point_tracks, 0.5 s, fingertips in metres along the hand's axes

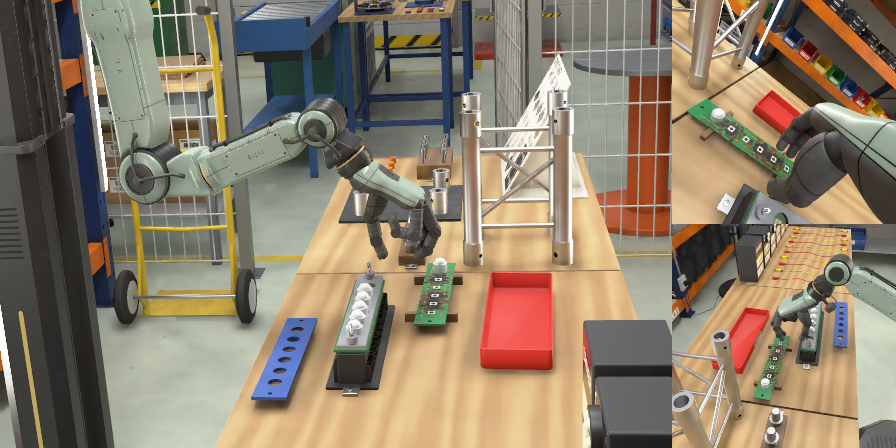R 112 44 1924, 5 95 29, 99 -1 -14, 44, tips 19 24 149, 31 88 149, 8 87 150, -14 48 79. Camera 736, -6 -95 -30
0: (397.6, 181.2, 1.889)
1: (381.4, 248.5, 1.929)
2: (418.5, 248.3, 1.920)
3 thumb: (0.019, 0.024, 0.149)
4 index: (0.031, 0.088, 0.149)
5 middle: (0.008, 0.087, 0.150)
6 ring: (-0.014, 0.048, 0.079)

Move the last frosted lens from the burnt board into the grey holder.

0: (422.2, 181.4, 1.974)
1: (406.7, 245.8, 2.015)
2: (442.6, 245.5, 2.005)
